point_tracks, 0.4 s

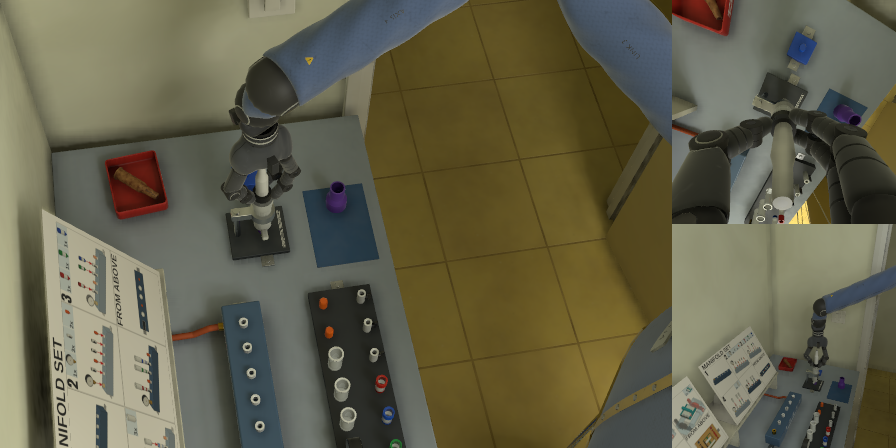R -133 -62 1859, -5 48 87, 85 -44 29, 21, tips 0 -26 176, 15 16 177, -15 20 178. Base. Camera 2558, 5 -49 -87
0: (259.7, 151.8, 1.754)
1: (250.6, 193.4, 1.853)
2: (270.4, 183.5, 1.865)
3: (0.000, -0.026, 0.176)
4: (0.015, 0.016, 0.177)
5: (-0.015, 0.020, 0.178)
base: (0.000, 0.000, 0.000)

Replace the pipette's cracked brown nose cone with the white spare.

0: (260.1, 152.5, 1.753)
1: (253.7, 187.2, 1.859)
2: (267.5, 191.0, 1.856)
3: (0.000, 0.002, 0.163)
4: (0.015, -0.004, 0.168)
5: (-0.015, -0.007, 0.167)
